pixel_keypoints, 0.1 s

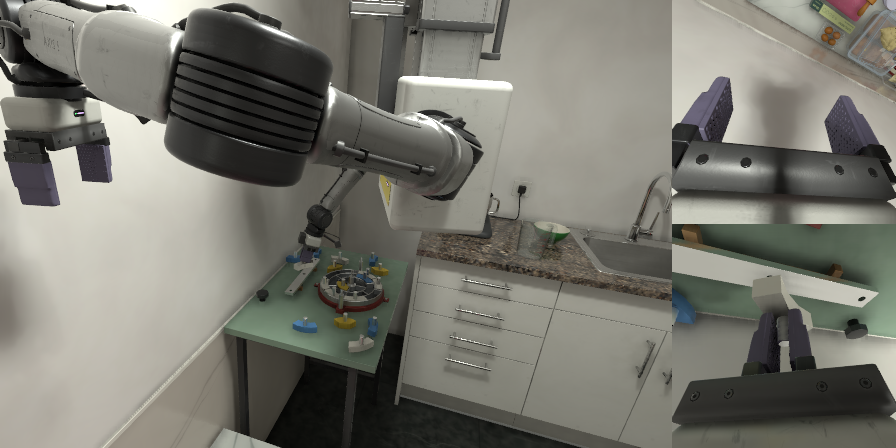R -117 128 1448, -33 89 30, 17 37 -91, 12. L -335 -52 480, -6 93 36, -3 36 -93, 94. Base. Camera 1572, 6 -93 -36

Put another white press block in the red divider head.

R492506501482547494484550502 L215286500 B500500500
